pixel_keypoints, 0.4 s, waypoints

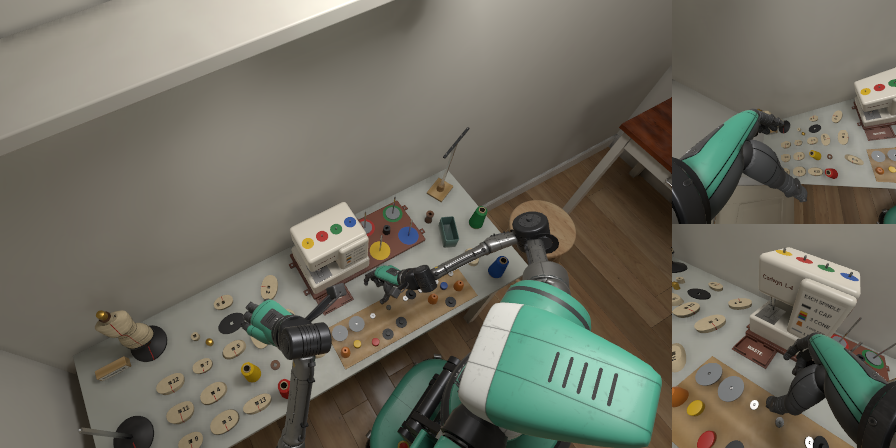R 126 221 1449, -29 66 69, -61 -68 39, 43, tips 15 7 125, 15 87 125, 6 44 74, -10 40 66, -21 39 60. L -113 211 904, 4 48 88, 79 53 -32, 96, tips 15 12 123, 21 -106 124, 4 -106 125, -13 -107 122, -28 -104 102. Base. Camera 1507, -4 -48 -88

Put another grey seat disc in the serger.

R539599510533640509520619509t500500500i500500500m500500500r500500500l500500500 L435625500 B500500500
